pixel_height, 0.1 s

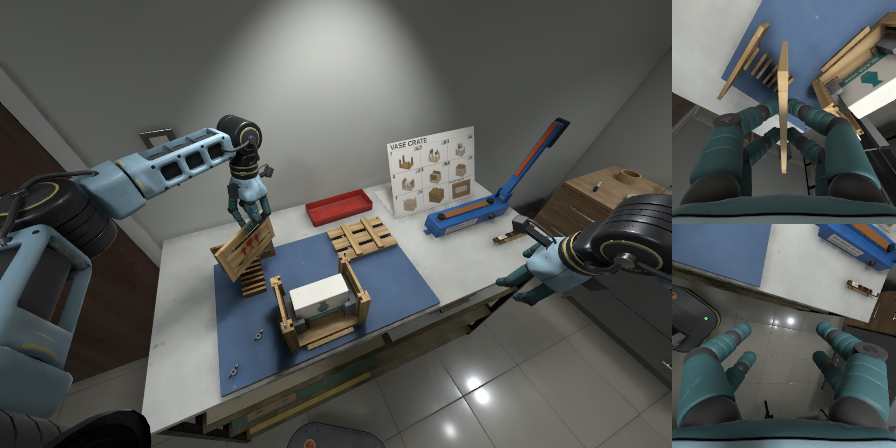R 363 401 249, 13 93 35, 76 -32 57, 67, tips 18 -42 131, 19 41 131, -19 42 131, -19 -41 131. L -218 445 431, -10 98 -18, 89 0 -46, 1, tips 19 8 129, 19 -9 130, -19 -9 130, -19 8 130. Base. Camera 712, 0 72 69, 100 0 0

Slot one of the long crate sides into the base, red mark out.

R524273311t500500500i500501500m500501500r500499500 L255220282499460500499t500479488i500533477m500533475r500466475
